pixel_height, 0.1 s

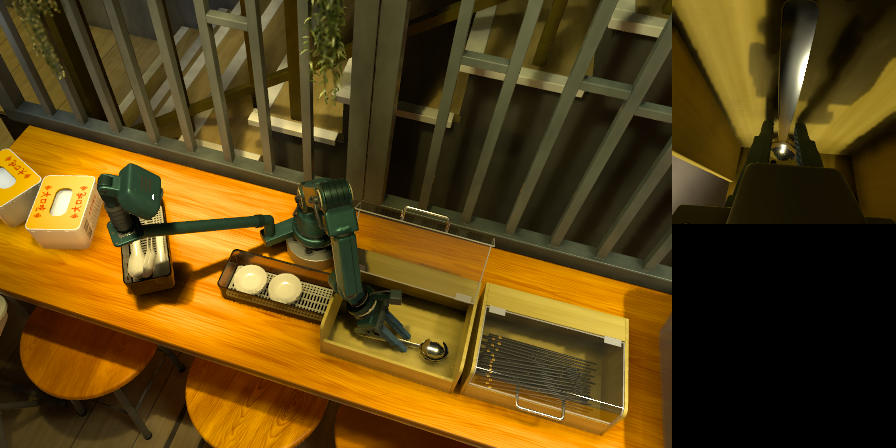R 172 1217 571, 61 77 -20, 31 0 95, 22. Camera 1242, 1 81 59, 100 -2 0

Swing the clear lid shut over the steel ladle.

R405332061493489500500
